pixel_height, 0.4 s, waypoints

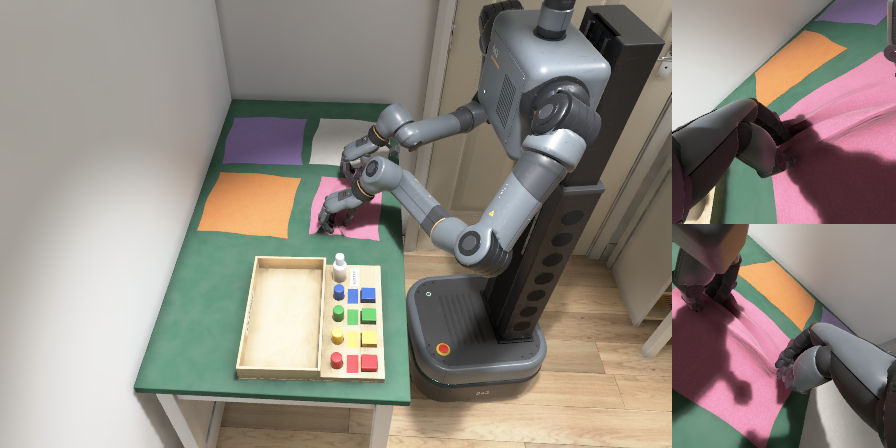R 59 1012 1168, 1 100 -1, -100 1 4, 0, tips 17 46 121, 24 57 124, 6 57 124, -13 52 121. L 7 1035 1004, -2 100 0, 100 2 -2, 20, tips 17 -30 123, 25 -65 125, 6 -67 125, -14 -66 121. Base. Camera 1051, 0 72 69, 100 0 0

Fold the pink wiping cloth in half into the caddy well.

R355176039501500501500t504524487i499482492m500491496r500501500 L338222012500500498493t501494499i500504499m500504499r501506500 B500500500
